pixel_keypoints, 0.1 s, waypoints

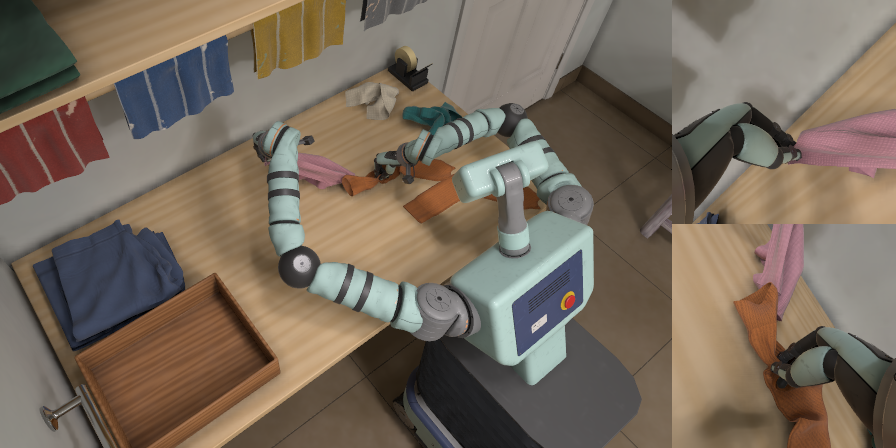R 133 -133 1586, -4 55 83, -83 -48 28, 0, tips 19 44 101, 20 55 108, 4 31 99. L -183 -175 1456, -7 49 87, 61 71 -35, 0, tips 15 -31 105, 18 -40 105, 4 -35 103. Base. Camera 2052, 2 -56 -83

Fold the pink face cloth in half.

R550388505549433504543428504t499523485i495464484m500499500 L418377539422421536418413536t502464480i495523485m500506495 B500499500
